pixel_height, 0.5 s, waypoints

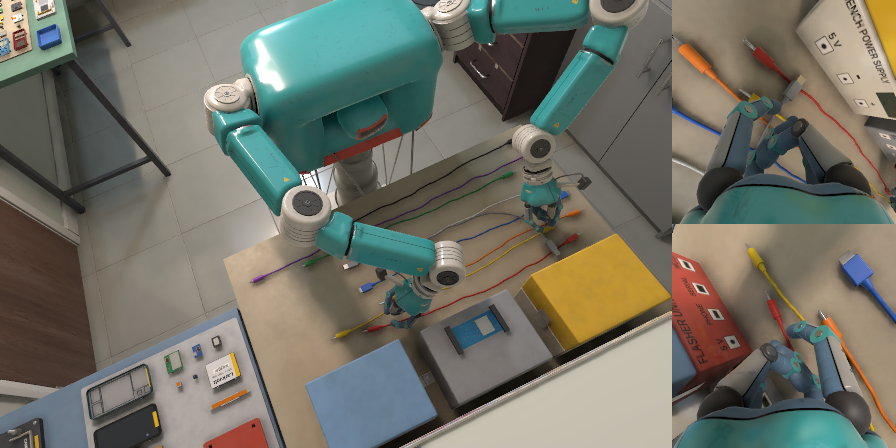R 1 982 256, -52 82 -25, 73 58 36, 0, tips 0 24 80, 13 0 123, 0 -5 96, -14 0 123. L 373 975 458, 24 82 -52, 35 -58 -74, 0, tips 0 -24 80, 13 0 123, 0 5 96, -13 0 123. Base. Camera 1021, -11 89 45, 99 13 0

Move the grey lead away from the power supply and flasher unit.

R391315039t500500505i500500500m500493489r500500500 L543225039500503500500t500500505i500500500m500507489r500500500 B500500500
